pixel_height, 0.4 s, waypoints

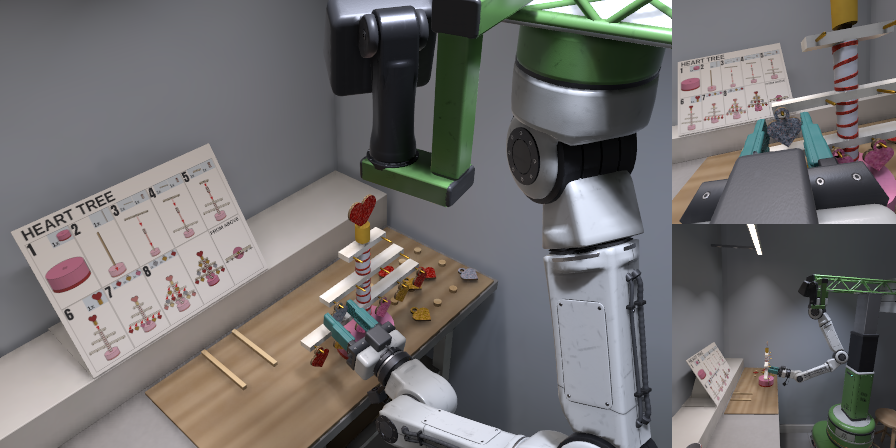R -25 786 816, -63 -17 76, 77 0 64, 43. Base. Camera 962, -3 58 81, 100 4 0

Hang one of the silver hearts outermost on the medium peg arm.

R340314176500500500515
